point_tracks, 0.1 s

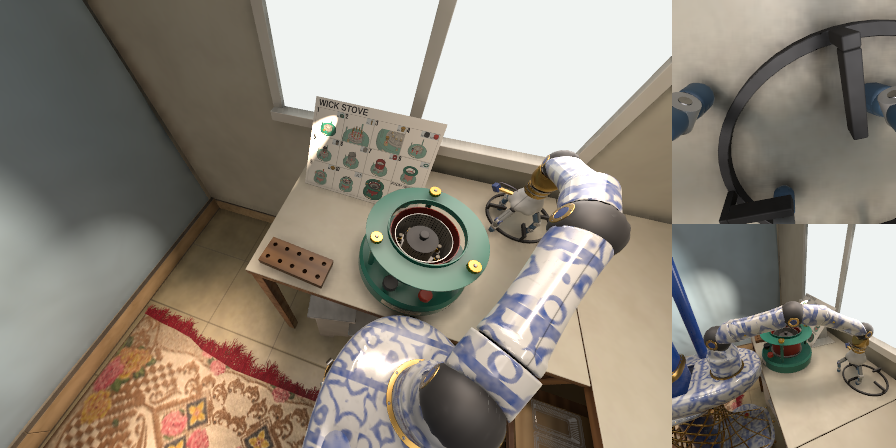R 570 -8 845, 1 56 83, 90 -36 23, 104, tips 0 -60 147, 52 30 147, -52 30 147. Base. Camera 1514, -1 -56 -83
0: (527.4, 197.7, 0.746)
1: (491.2, 227.6, 0.831)
2: (518.7, 214.2, 0.860)
3: (0.000, -0.060, 0.147)
4: (0.052, 0.030, 0.147)
5: (-0.052, 0.030, 0.147)
base: (0.000, 0.000, 0.000)

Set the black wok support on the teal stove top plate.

0: (527.2, 197.7, 0.747)
1: (491.4, 227.4, 0.832)
2: (518.2, 214.4, 0.860)
3: (0.000, -0.055, 0.147)
4: (0.050, 0.029, 0.147)
5: (-0.050, 0.029, 0.147)
